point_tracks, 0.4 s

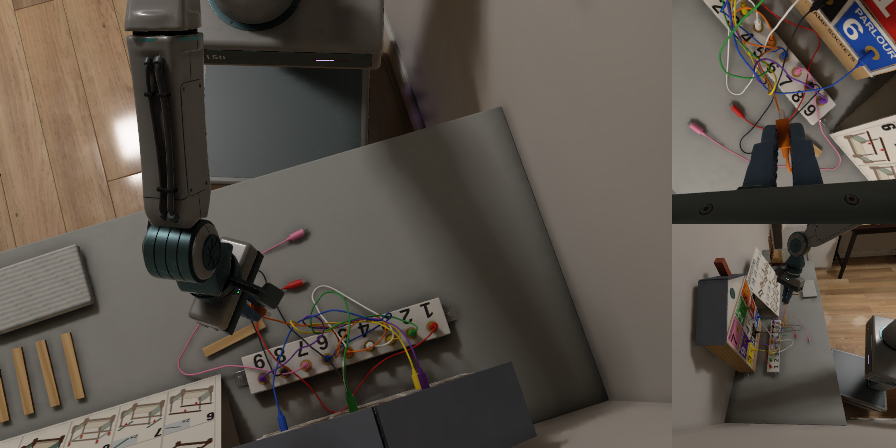R -113 115 1069, 27 39 88, -34 90 -29, 10. Camera 1309, -1 -21 -98
0: (218.0, 278.1, 0.963)
1: (256.9, 296.3, 1.073)
2: (248.8, 316.7, 1.064)

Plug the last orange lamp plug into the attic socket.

0: (224.1, 304.4, 0.923)
1: (260.4, 347.6, 1.018)
2: (247.1, 356.0, 1.014)
